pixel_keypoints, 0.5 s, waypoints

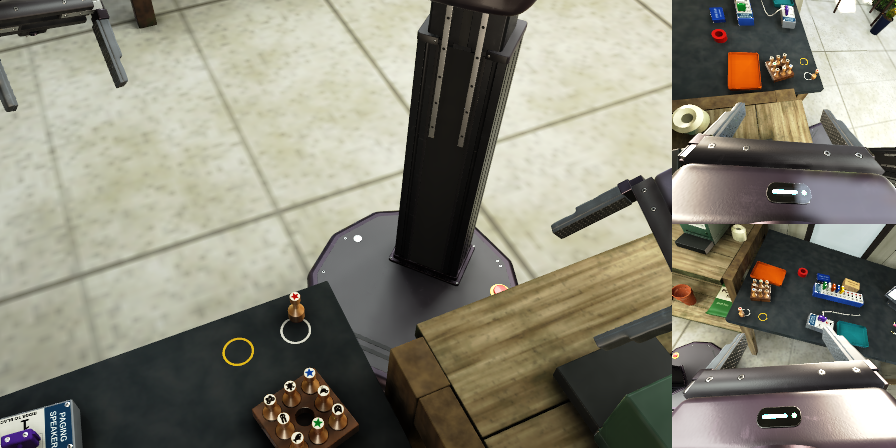R -294 -150 728, 36 93 5, -77 32 -55, 110. L 238 53 630, -73 46 50, -15 -83 54, 110. Camera 1599, 0 -63 -78

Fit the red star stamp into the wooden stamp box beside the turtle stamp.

R189143500 L796471572663493551710648561
